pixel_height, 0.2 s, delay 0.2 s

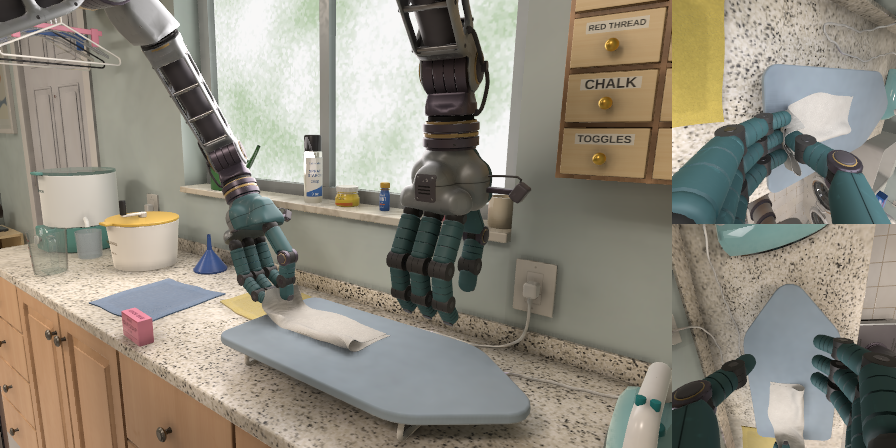R 187 263 749, 5 100 6, -67 8 -74, 97, tips 0 -64 232, 37 61 235, 0 61 235, -37 61 235. L -127 369 1039, 39 86 -33, 66 -51 -56, 0, tips 0 15 233, 37 -1 233, 0 -12 236, -37 -6 233. Camera 485, 0 20 98, 100 0 0

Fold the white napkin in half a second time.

R448288223500500500501t500499500i500500500m500500500r500500500 L293268177518501521500t500489495i500500500m500510496r500500500
